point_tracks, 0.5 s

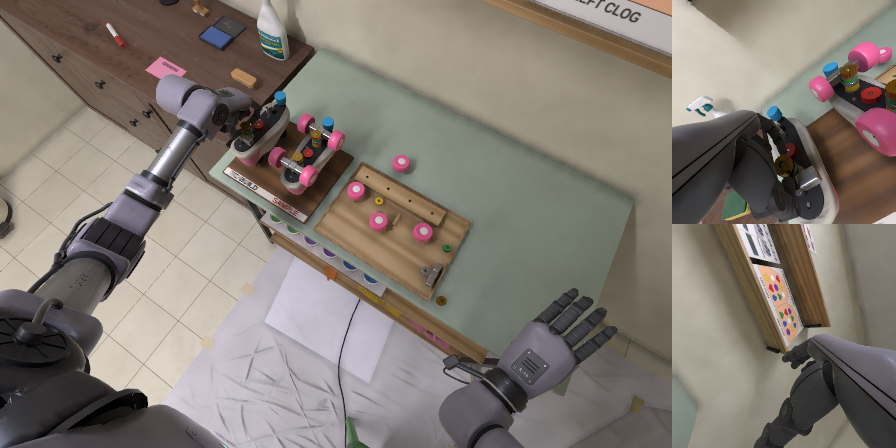R 369 165 547, 82 -18 55, 18 -82 -54, 96, tips 15 -12 123, 26 105 124, 5 106 125, -16 106 122, -40 102 103. L -233 -251 859, 0 37 93, -54 78 -31, 19, tips 15 -21 109, 23 -66 109, 5 -44 63, -12 -42 56, -28 -40 51. Base. Head 33 69. Camera 869, 0 -36 -93
0: (520.4, 351.1, 0.482)
1: (539.4, 344.4, 0.579)
2: (577.7, 298.3, 0.516)
3: (0.015, -0.012, 0.123)
4: (0.026, 0.105, 0.124)
5: (0.005, 0.106, 0.125)
6: (-0.016, 0.106, 0.122)
7: (-0.040, 0.102, 0.103)
10: (232.0, 92.8, 0.747)
11: (240.8, 131.9, 0.853)
12: (250.1, 121.5, 0.865)
13: (0.015, -0.021, 0.109)
14: (0.023, -0.066, 0.109)
15: (0.005, -0.044, 0.063)
16: (-0.012, -0.042, 0.056)
17: (-0.028, -0.040, 0.051)
base: (0.000, 0.000, 0.000)
head: (0.575, 1.201)

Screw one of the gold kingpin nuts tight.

0: (520.4, 350.9, 0.482)
1: (539.5, 344.3, 0.578)
2: (577.8, 298.1, 0.516)
10: (230.6, 93.8, 0.747)
11: (246.6, 132.8, 0.853)
12: (242.2, 122.0, 0.865)
13: (0.015, -0.023, 0.109)
14: (0.023, -0.069, 0.109)
15: (0.005, -0.043, 0.073)
16: (-0.012, -0.040, 0.065)
17: (-0.028, -0.037, 0.058)
head: (0.572, 1.200)
